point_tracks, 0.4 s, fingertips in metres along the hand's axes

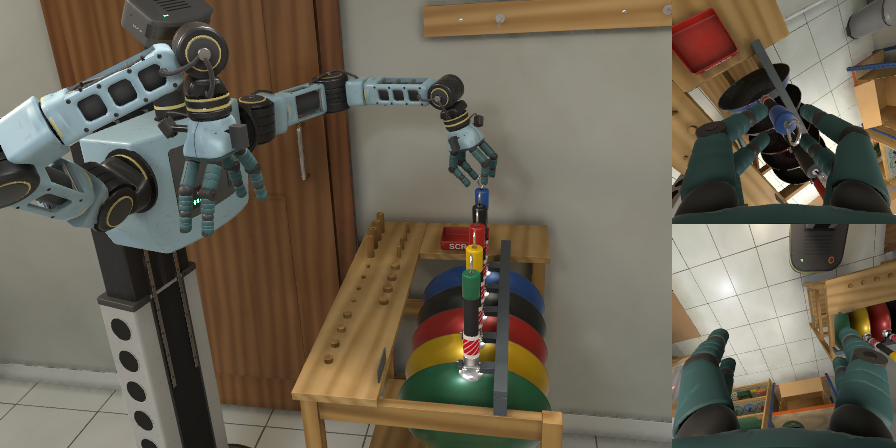R -158 -24 962, 8 91 41, 46 -39 80, 112, tips 19 -66 131, 19 66 131, -19 66 131, -19 -66 131. L 342 -113 1620, 41 86 30, 67 -5 -74, 32, tips 19 24 131, 19 -24 131, -19 -24 131, -19 25 131. Base. Camera 847, -8 -91 -40
0: (210.9, 124.3, 0.913)
1: (195.2, 224.2, 0.910)
2: (249.9, 189.5, 1.014)
3 thumb: (0.019, -0.066, 0.131)
4 index: (0.019, 0.066, 0.131)
5 middle: (-0.019, 0.066, 0.131)
6 ring: (-0.019, -0.066, 0.131)
10: (460.2, 130.6, 1.583)
11: (486.8, 174.6, 1.600)
12: (468.8, 177.0, 1.639)
13 thumb: (0.019, 0.024, 0.131)
14 index: (0.019, -0.024, 0.131)
15 middle: (-0.019, -0.024, 0.131)
16 ring: (-0.019, 0.025, 0.131)
base: (0.000, 0.000, 0.000)

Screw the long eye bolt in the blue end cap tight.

0: (210.7, 124.3, 0.913)
1: (195.0, 224.3, 0.910)
2: (249.7, 189.6, 1.014)
10: (446.5, 133.5, 1.587)
11: (478.0, 173.0, 1.611)
12: (458.9, 178.2, 1.645)
14 index: (0.019, -0.025, 0.131)
15 middle: (-0.019, -0.025, 0.131)
16 ring: (-0.019, 0.024, 0.131)
